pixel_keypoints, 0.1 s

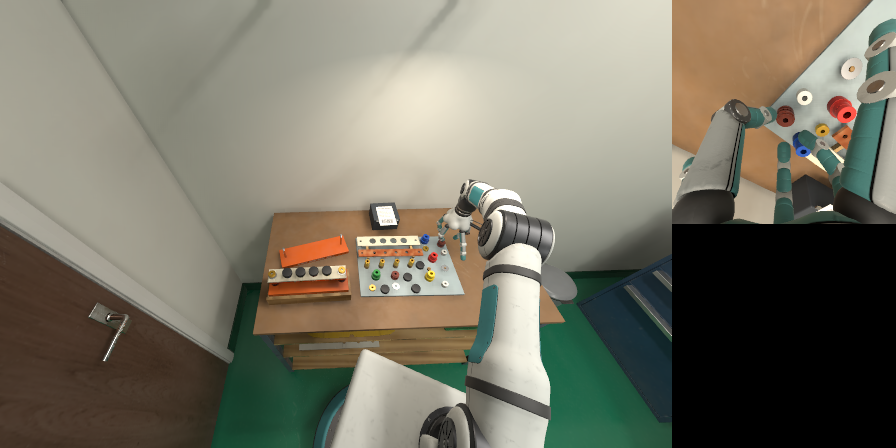R 472 51 1011, 0 65 76, -98 -13 12, 39, tips 0 -28 146, 112 -36 129, 16 22 146, -16 22 147, -112 -36 129. Base. Camera 1739, 0 -65 -76

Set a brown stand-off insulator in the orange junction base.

R622489502619519501601516503t500500500i500500500m500500500r500500500l500500500
